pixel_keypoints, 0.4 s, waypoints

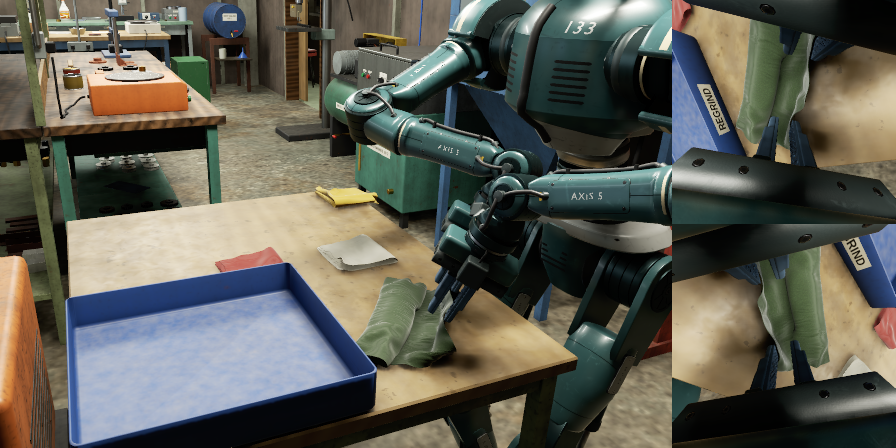R 185 91 997, -43 83 35, -88 -47 4, 20. L 160 126 911, -39 78 49, 87 48 -6, 17. Base. Camera 518, 2 -93 -37

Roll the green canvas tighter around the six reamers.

R644479497622582496598565498 L639522497615625496589606497 B500500500
